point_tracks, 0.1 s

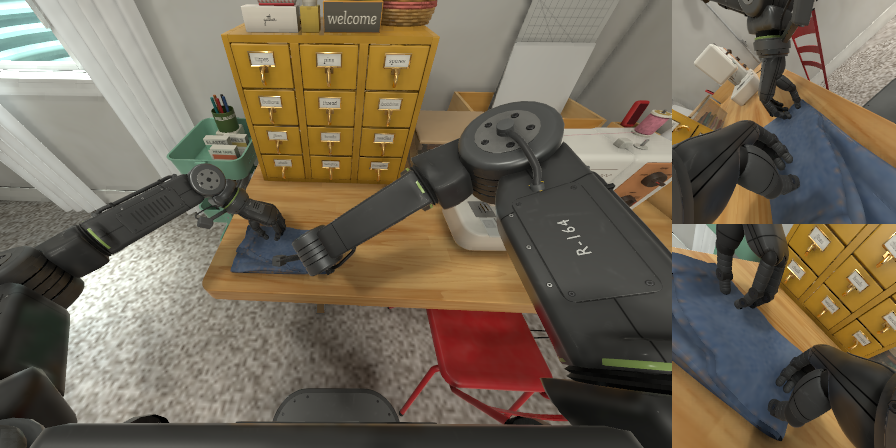R -43 88 581, 0 66 75, 1 -75 66, 17, tips 13 25 104, 17 54 105, 3 54 105, -11 50 102, -24 51 91. L -172 33 594, 5 66 75, -100 3 5, 15, tips 12 -25 105, 18 -53 105, 3 -53 105, -10 -53 102, -23 -55 92. Base. Camera 1267, 0 -66 -75
0: (315.4, 227.0, 0.491)
1: (318.1, 263.2, 0.569)
2: (318.9, 250.9, 0.593)
3: (0.013, 0.025, 0.104)
4: (0.017, 0.054, 0.105)
5: (0.003, 0.054, 0.105)
6: (-0.011, 0.050, 0.102)
7: (-0.024, 0.051, 0.091)
10: (256.0, 202.5, 0.504)
11: (263.9, 235.4, 0.595)
12: (276.7, 235.1, 0.594)
13: (0.012, -0.025, 0.105)
14: (0.018, -0.053, 0.105)
15: (0.003, -0.053, 0.105)
16: (-0.010, -0.053, 0.102)
17: (-0.023, -0.055, 0.092)
base: (0.000, 0.000, 0.000)

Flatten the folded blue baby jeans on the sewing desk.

0: (315.4, 227.4, 0.492)
1: (318.1, 263.6, 0.569)
2: (318.9, 251.1, 0.594)
3: (0.013, 0.024, 0.104)
4: (0.017, 0.055, 0.105)
7: (-0.023, 0.051, 0.091)
10: (252.1, 200.0, 0.498)
11: (259.5, 233.6, 0.589)
12: (272.4, 233.5, 0.588)
13: (0.012, -0.026, 0.104)
15: (0.003, -0.052, 0.105)
